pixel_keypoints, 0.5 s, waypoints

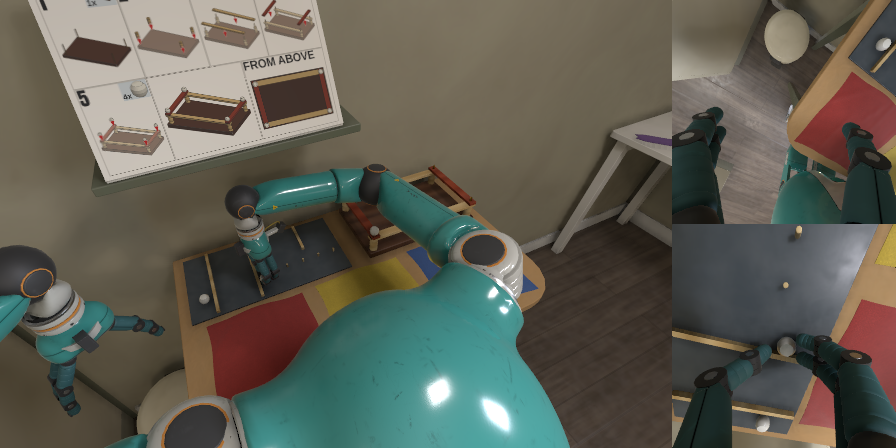R -186 122 864, 3 72 70, 66 51 -55, 27, tips 0 -23 145, 12 21 147, -12 21 147. L -360 228 550, 3 72 70, 60 -57 56, 126, tips 0 75 145, 12 -74 147, -12 -74 147. Base. Camera 719, -3 -72 -69

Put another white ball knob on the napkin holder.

R419527510422565511434584507t500501500i500500500m500501500 L238651500 B500500500
